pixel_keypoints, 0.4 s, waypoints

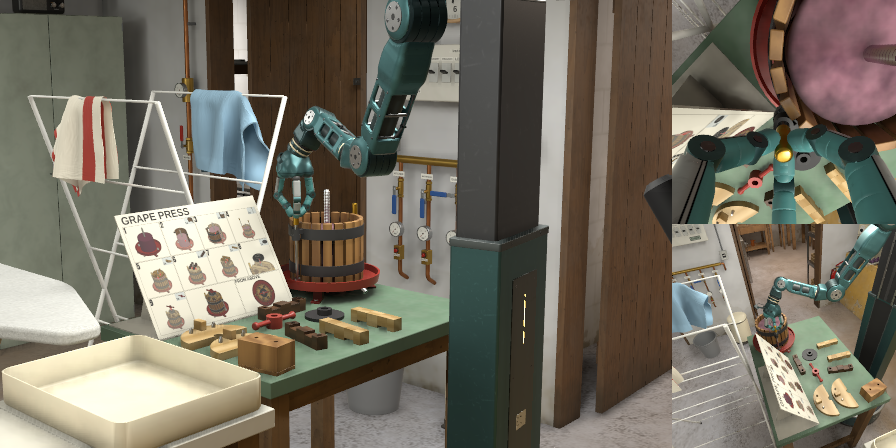R -102 -29 2395, 2 98 19, 92 6 -39, 8, tips 0 -13 150, 11 6 150, -11 6 150. Base. Camera 621, 0 -98 -18

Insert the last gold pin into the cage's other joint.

R462417504458486502465487503t500519489i477484482m523486482 B500500500
